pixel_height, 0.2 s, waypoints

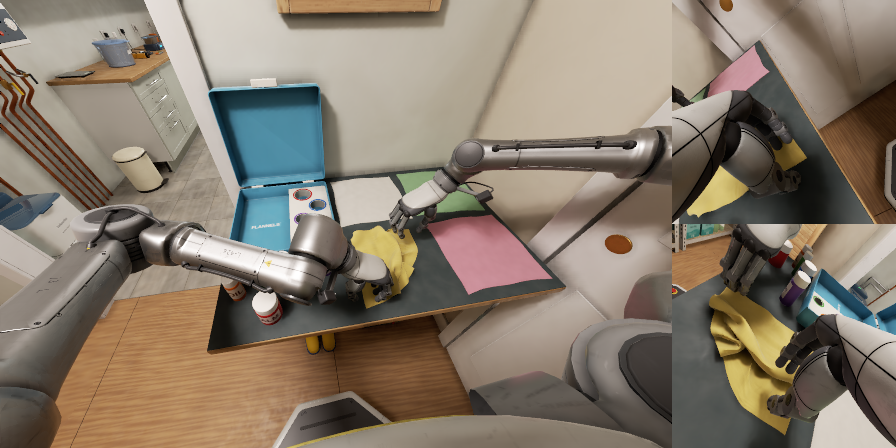R 210 468 425, 3 100 1, -99 4 -17, 38, tips 14 24 134, 25 78 136, 7 78 135, -12 78 132. L 71 501 246, -2 100 -1, -99 -3 -16, 38, tips 14 -24 134, 25 -78 136, 6 -78 136, -12 -78 131. Base. Head -12 46. Camera 537, 0 72 69, 100 0 0

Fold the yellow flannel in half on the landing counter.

R399229073500500496500t500500499i500500499m500500500r500500500 L368294037501500499501t500500500i500500500m500500500r500500500 B500500500
